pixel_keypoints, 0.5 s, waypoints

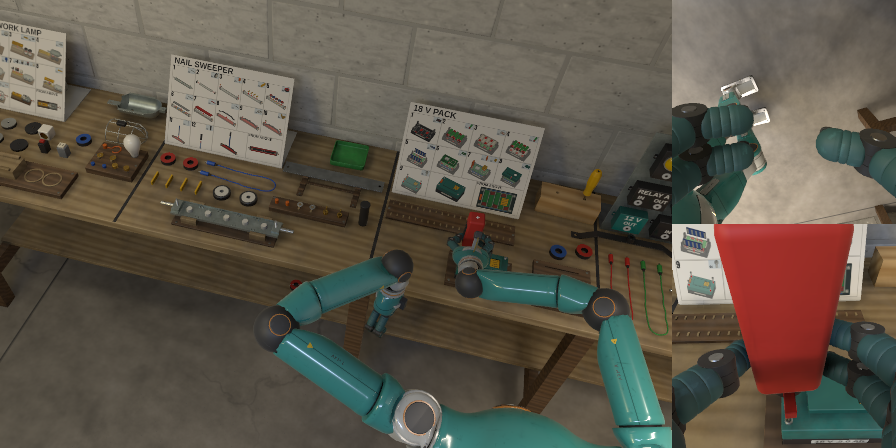R 363 39 1672, 19 -43 88, 97 19 -12, 35, tips 0 -25 144, 12 27 147, -12 27 147. L 119 242 1530, -6 64 76, 56 -61 56, 33, tips 0 26 129, 12 -24 131, -12 -24 131. Base. Camera 1485, 6 -65 -76

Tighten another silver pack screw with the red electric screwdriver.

R636551497625517497641520499t500534484i500467485m500467487 L553604500553632501540658499t500500500i500500500m500500500 B500500500
